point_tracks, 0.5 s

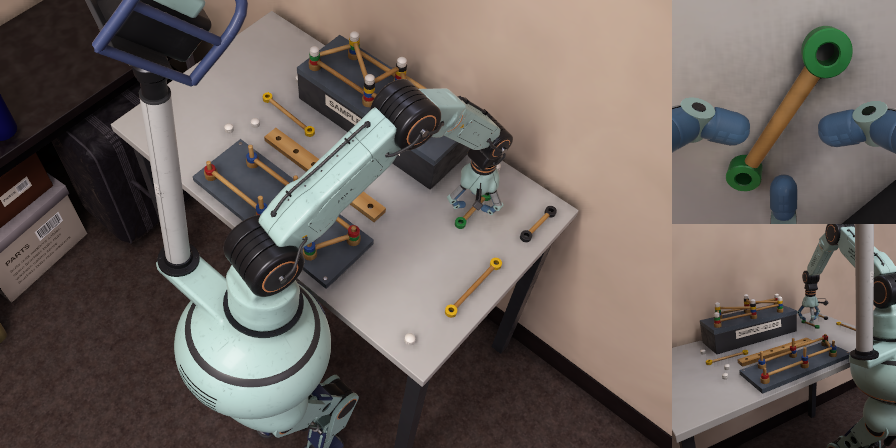R 342 -52 1889, 0 55 83, -76 -54 36, 45, tips 0 -31 133, 26 16 132, -27 15 132. Base. Camera 1576, -1 -55 -83
0: (480.1, 172.7, 1.789)
1: (483.4, 209.0, 1.878)
2: (461.7, 195.1, 1.901)
3: (0.000, -0.031, 0.133)
4: (0.026, 0.016, 0.132)
5: (-0.027, 0.015, 0.132)
base: (0.000, 0.000, 0.000)

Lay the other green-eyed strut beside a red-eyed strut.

0: (479.3, 174.9, 1.797)
1: (482.4, 210.6, 1.885)
2: (461.7, 197.3, 1.908)
3: (0.000, -0.026, 0.133)
4: (0.021, 0.013, 0.132)
5: (-0.022, 0.012, 0.132)
